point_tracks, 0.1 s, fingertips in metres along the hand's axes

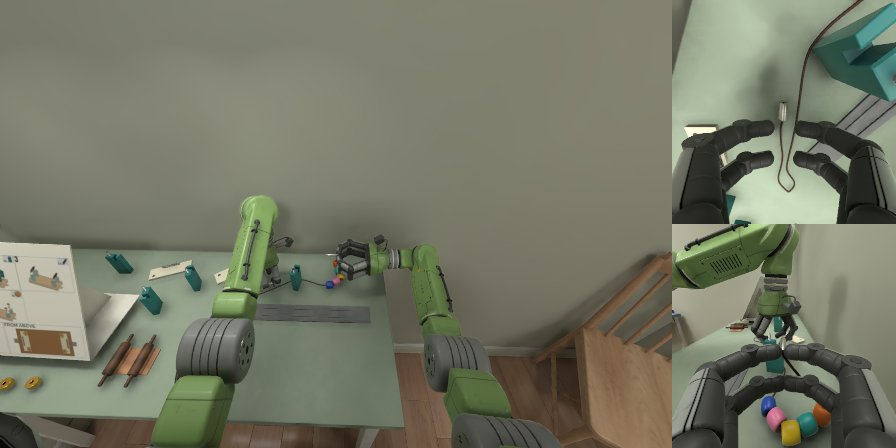R -2 103 739, -100 1 3, 2 -66 75, 1, tips 19 -9 131, 18 8 131, -18 6 130, -18 -6 130. L -214 170 764, -10 79 60, 53 55 -64, 19, tips 18 17 131, 18 -17 131, -18 -18 130, -18 18 131. Base. Camera 664, 0 -76 -66
0: (375.6, 258.0, 0.735)
1: (334.4, 261.1, 0.731)
2: (334.5, 255.5, 0.747)
3 thumb: (0.019, -0.009, 0.131)
4 index: (0.018, 0.008, 0.131)
5 middle: (-0.018, 0.006, 0.130)
6 ring: (-0.018, -0.006, 0.130)
10: (261.6, 250.4, 0.692)
11: (266.8, 283.7, 0.752)
12: (262.2, 274.7, 0.776)
13 thumb: (0.018, 0.017, 0.131)
14 index: (0.018, -0.017, 0.131)
15 middle: (-0.018, -0.018, 0.130)
16 ring: (-0.018, 0.018, 0.131)
base: (0.000, 0.000, 0.000)

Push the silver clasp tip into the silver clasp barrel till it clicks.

0: (375.7, 258.0, 0.735)
1: (334.5, 260.9, 0.732)
2: (334.6, 255.7, 0.747)
3 thumb: (0.019, -0.001, 0.125)
4 index: (0.018, -0.005, 0.122)
5 middle: (-0.018, -0.005, 0.123)
6 ring: (-0.018, 0.004, 0.123)
10: (261.2, 254.3, 0.701)
11: (265.8, 286.2, 0.762)
12: (262.3, 278.5, 0.784)
13 thumb: (0.018, 0.013, 0.129)
14 index: (0.018, -0.012, 0.129)
15 middle: (-0.018, -0.013, 0.128)
16 ring: (-0.018, 0.012, 0.128)
